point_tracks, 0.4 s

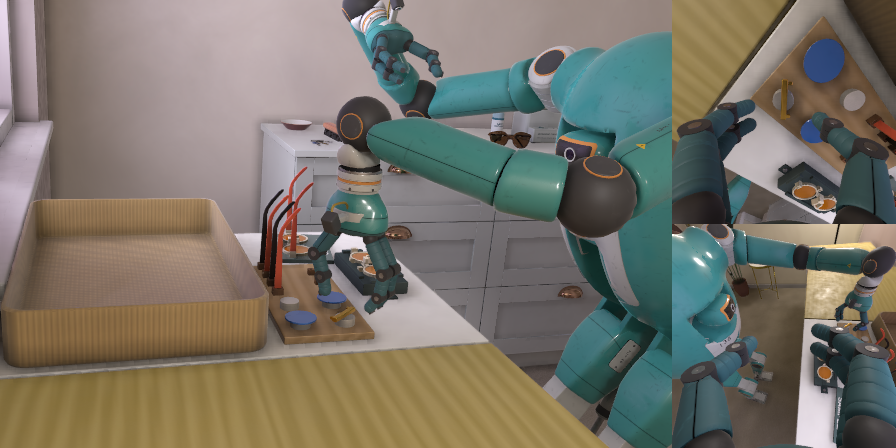R 142 -267 1314, 40 67 -62, -89 11 -45, 59, tips 0 -39 145, 12 38 146, -12 38 146. L 19 95 1041, -7 96 27, -85 -20 49, 63, tips 0 40 145, 12 -39 147, -12 -39 146. Base. Camera 432, 7 -96 -28
0: (386.0, 35.0, 1.389)
1: (435.3, 69.7, 1.332)
2: (397.2, 70.8, 1.297)
3: (0.000, -0.039, 0.145)
4: (0.012, 0.038, 0.146)
5: (-0.012, 0.038, 0.146)
10: (356.0, 208.0, 1.008)
11: (323.9, 284.3, 1.061)
12: (374.9, 299.2, 1.021)
13: (0.000, 0.040, 0.145)
14: (0.012, -0.039, 0.147)
15: (-0.012, -0.039, 0.146)
base: (0.000, 0.000, 0.000)

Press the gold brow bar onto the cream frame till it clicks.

0: (386.1, 35.0, 1.389)
1: (435.5, 69.7, 1.332)
2: (397.1, 70.8, 1.296)
3: (0.000, -0.039, 0.146)
4: (0.012, 0.038, 0.147)
5: (-0.012, 0.038, 0.147)
10: (368.5, 202.2, 1.009)
11: (327.6, 274.8, 1.062)
12: (372.0, 296.5, 1.012)
14: (0.012, -0.040, 0.146)
15: (-0.012, -0.040, 0.146)
